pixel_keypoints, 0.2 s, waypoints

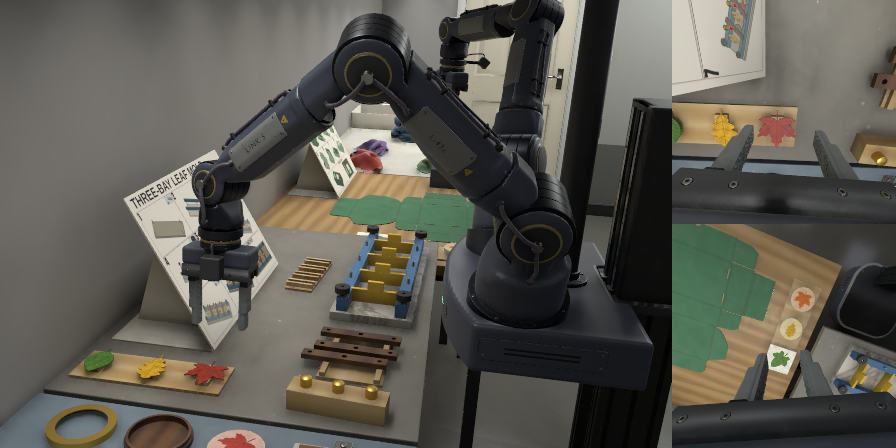R 303 -289 1755, -3 95 31, 25 31 -92, 36. L -187 152 1045, -5 97 22, 98 9 -20, 68. Base. Camera 570, 3 -95 -31

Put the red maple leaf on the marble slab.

R614269501606335501615339501 L377558502402669502351660499 B500501500
